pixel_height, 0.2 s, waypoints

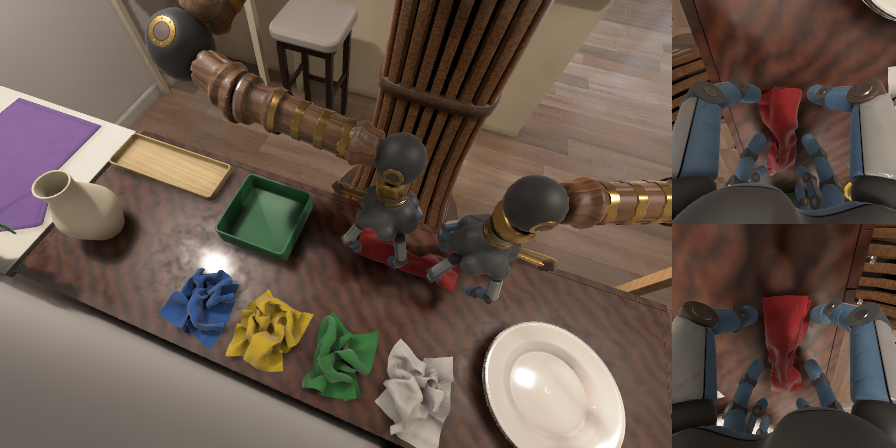R 119 675 320, 3 100 -1, 93 -3 37, 99, tips 0 -60 179, 59 0 179, 0 60 179, -59 0 179. L 285 666 243, -3 100 2, 37 3 -93, 89, tips 0 54 179, 54 0 179, 0 -54 179, -54 0 179. Base. Camera 745, 2 88 47, 100 -2 0

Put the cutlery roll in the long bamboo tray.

R378236071500500500501t500500500i500500500m500500500r500500500 L450266071500501501508t500504500i504500500m500497500r496500500 B500501500
